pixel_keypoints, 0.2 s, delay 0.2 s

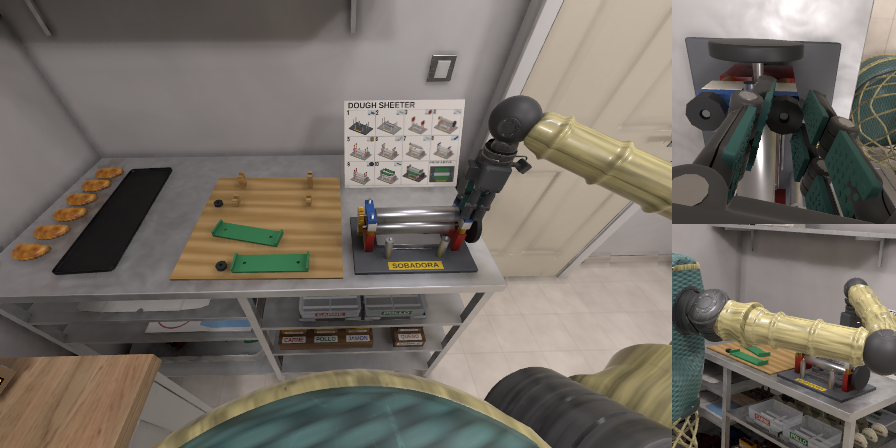R 343 -38 687, 0 70 71, -23 69 -68, 25. Base. Head -19 45. Camera 1493, 0 -70 -71

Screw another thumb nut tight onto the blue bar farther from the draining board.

R653416500628466506639488493
